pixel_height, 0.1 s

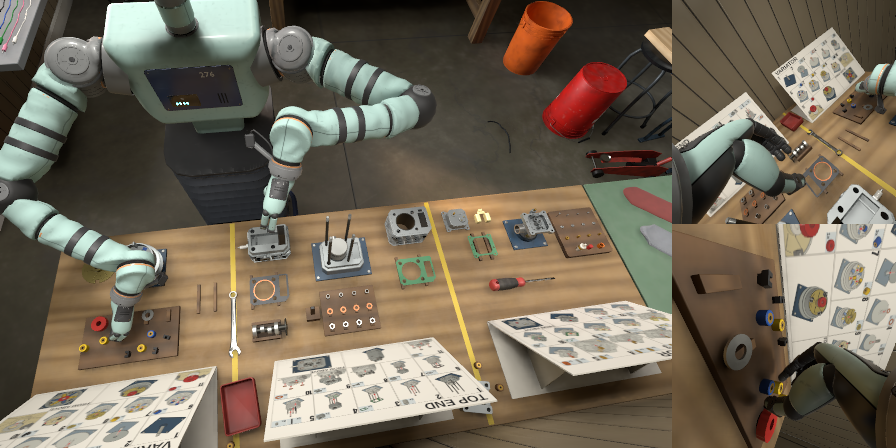R -512 931 156, -64 77 -9, 15 0 -99, 15, tips 13 20 104, 13 59 105, 5 37 62. L -119 686 355, -26 97 1, 3 0 100, 30, tips 13 -18 105, 18 -61 105, 4 -60 105. Base. Camera 965, 4 89 44, 100 -5 0

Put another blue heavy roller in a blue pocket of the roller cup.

R117328025500500500501t500500500i500501500m500500500 L267216279500500500501t500500500i500500500m500499500 B500500500
